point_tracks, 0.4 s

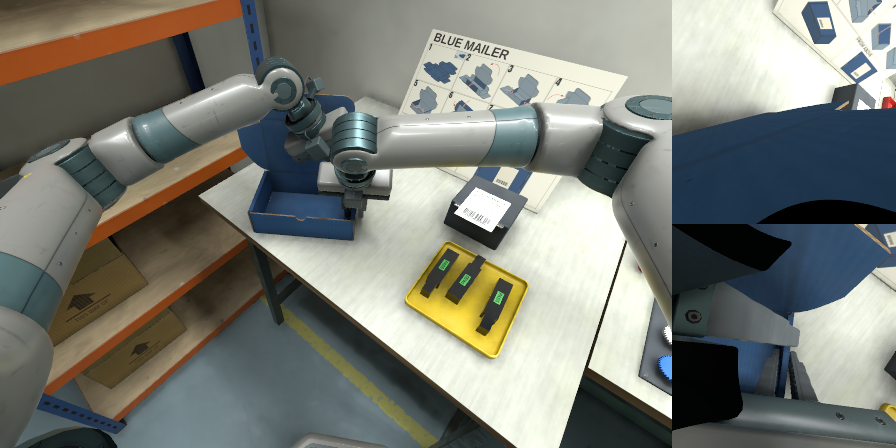R 40 -29 700, 4 34 94, 99 8 -8, 18. L 43 -87 680, 52 54 66, 85 -23 -48, 0. Base. Head 9 48. Camera 527, 0 -67 -75
0: (353.8, 185.6, 0.587)
1: (344.6, 209.1, 0.702)
2: (361.8, 210.5, 0.699)
10: (324.8, 143.6, 0.601)
11: (359.1, 181.6, 0.675)
12: (351.0, 184.3, 0.685)
base: (0.000, 0.000, 0.000)
head: (0.150, 0.841)

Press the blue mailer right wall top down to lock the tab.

0: (353.9, 185.5, 0.589)
1: (346.4, 209.2, 0.703)
2: (360.1, 210.3, 0.701)
10: (320.6, 134.4, 0.588)
11: (355.0, 174.7, 0.664)
12: (346.7, 177.4, 0.673)
head: (0.151, 0.843)
